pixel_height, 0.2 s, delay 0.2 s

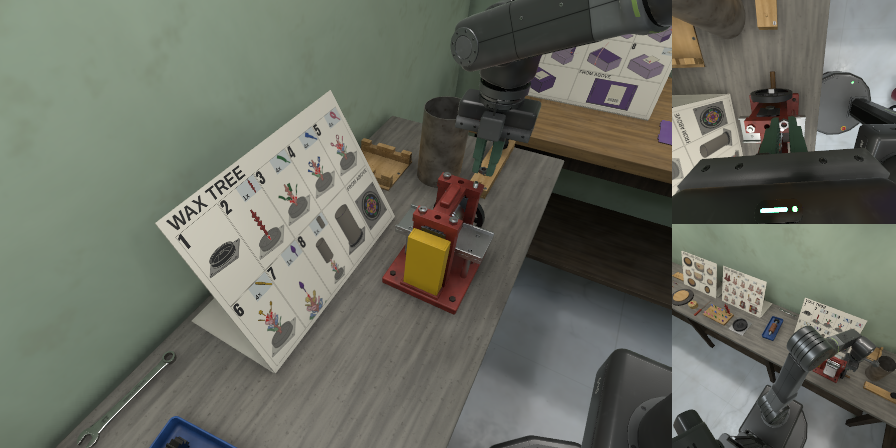R 231 428 573, 0 100 1, 88 0 -48, 12. Camera 626, -3 69 72, 100 5 0

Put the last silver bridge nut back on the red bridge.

R478171197499475500494
